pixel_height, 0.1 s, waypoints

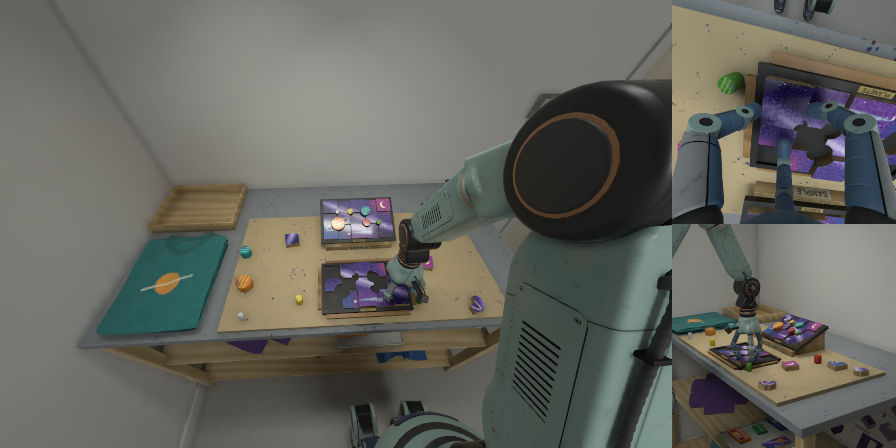R 187 632 319, 1 100 0, -96 1 27, 54, tips 0 -37 147, 32 19 147, -26 15 146. Base. Camera 678, 0 74 68, 100 0 0

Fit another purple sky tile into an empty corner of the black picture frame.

R396286047500500500508t500495500i504502500m496502500 B500500500
